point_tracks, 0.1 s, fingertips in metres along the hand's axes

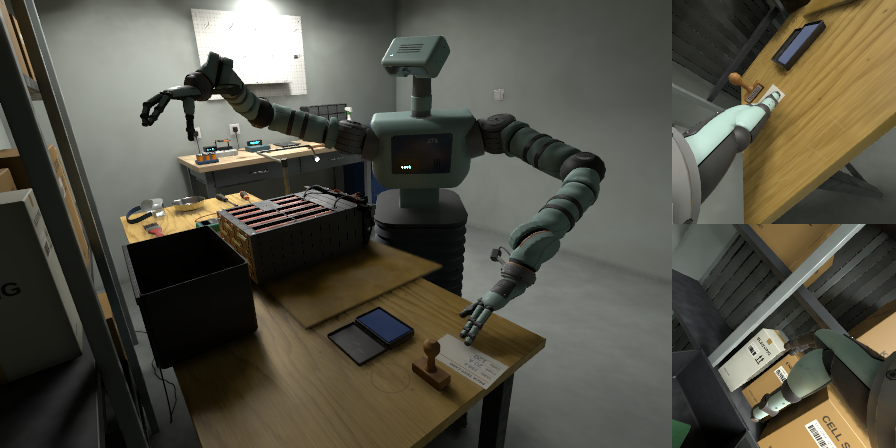R -357 -204 759, -18 98 -2, -52 -11 -85, 81, tips 13 -10 103, 18 90 104, 3 90 105. L 319 221 730, 2 95 32, 82 -19 54, 23, tips 47 -87 62, 22 -118 85, 3 -128 86. Camera 1269, -6 -94 -34
0: (180.2, 74.2, 0.761)
1: (190.1, 135.8, 0.801)
2: (147.4, 120.0, 0.716)
3 thumb: (0.013, -0.010, 0.103)
4 index: (0.018, 0.090, 0.104)
5 middle: (0.003, 0.090, 0.105)
10: (496.0, 277.5, 0.692)
11: (494.6, 325.8, 0.742)
12: (482.3, 333.2, 0.718)
13 thumb: (0.047, -0.087, 0.062)
14 index: (0.022, -0.118, 0.085)
15 middle: (0.003, -0.128, 0.086)

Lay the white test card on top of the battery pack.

0: (180.2, 74.1, 0.761)
1: (190.1, 135.8, 0.801)
2: (147.4, 120.0, 0.716)
10: (495.7, 279.0, 0.694)
11: (494.4, 327.0, 0.744)
12: (482.1, 334.5, 0.720)
14 index: (0.023, -0.120, 0.082)
